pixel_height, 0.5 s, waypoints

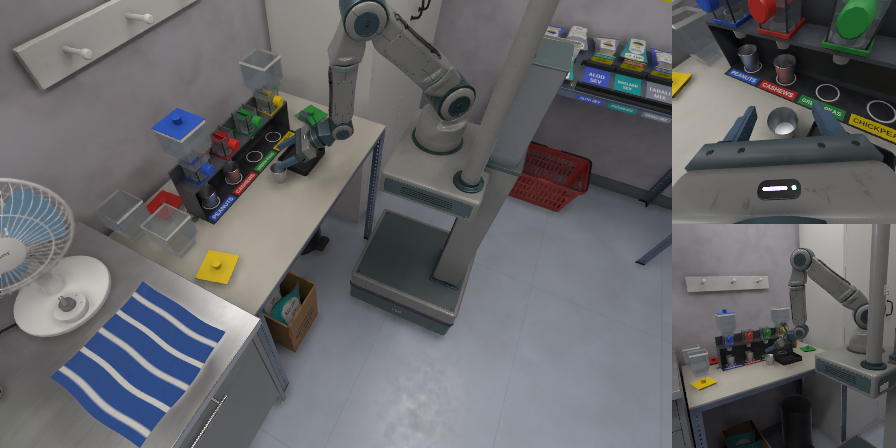R -176 839 900, -86 50 -6, -8 0 100, 80. Base. Camera 940, 0 80 60, 100 0 0

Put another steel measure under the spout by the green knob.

R277170041500500500500 B500500500
